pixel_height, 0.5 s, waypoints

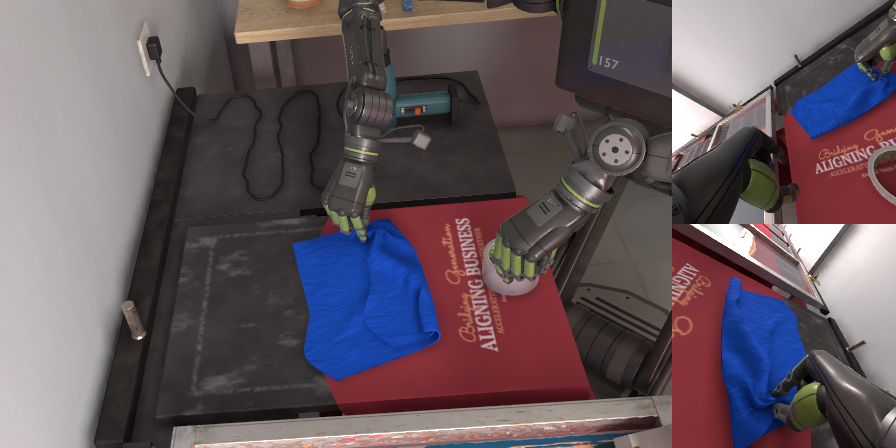R -36 924 1005, 1 100 0, -46 0 -89, 0, tips 13 31 125, 22 47 124, 6 45 63, -10 43 56, -22 42 51. L 196 782 754, 1 100 0, 97 -1 26, 18, tips 15 -24 125, 15 -70 125, 7 -43 74, -10 -40 66, -22 -39 59. Camera 946, -6 66 74, 100 8 0

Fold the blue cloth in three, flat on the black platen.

R361235020500500500531t502482499i492534501m500499511r500497510l501497509 L523270164500500500501t500500499i500500500m500500499r500500499l501500500
